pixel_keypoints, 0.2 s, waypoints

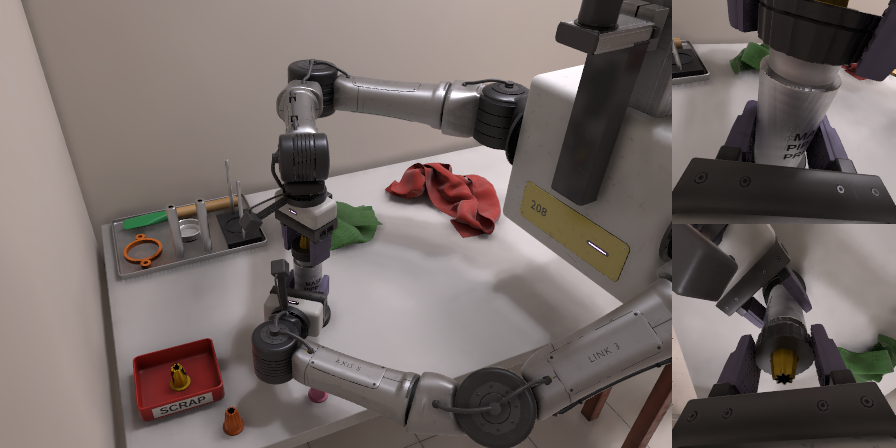R -50 40 933, 0 81 58, -73 -40 56, 53. L -49 108 984, 25 -51 83, 97 15 -20, 49. Base. Camera 742, 1 -81 -58

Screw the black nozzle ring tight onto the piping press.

R468446502483547505457524498 L451654500487592501457584499 B500500500
